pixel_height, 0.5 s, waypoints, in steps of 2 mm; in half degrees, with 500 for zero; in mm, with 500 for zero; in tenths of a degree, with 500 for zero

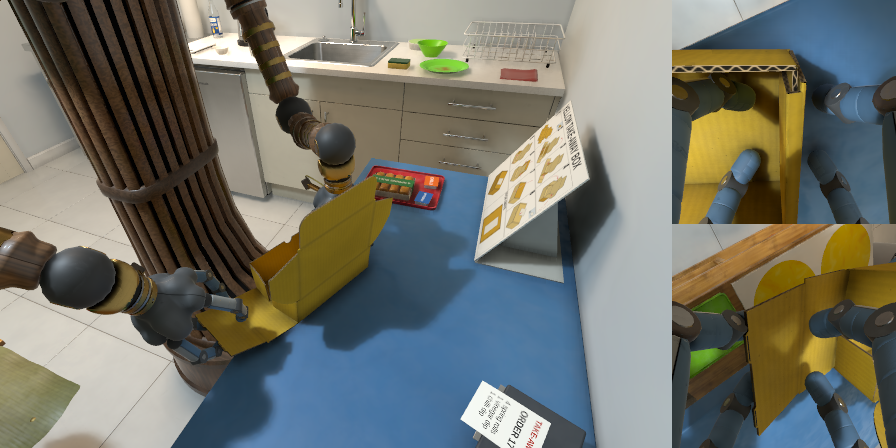R -246 581 442, 37 84 38, 92 -38 -7, 64, tips 0 -42 179, 42 0 179, 0 42 179, -42 0 179. L -3 605 675, 4 100 3, -2 -3 100, 71, tips 0 45 179, 46 0 179, 0 -45 179, -46 0 179. Base. Camera 1408, -2 62 78, 100 3 0

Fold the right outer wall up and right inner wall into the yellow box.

R235282449491500509499t500500500i500500500m500500500r500500500 L342248398502500499510t500500500i505500502m499490503r500500500 B500500500
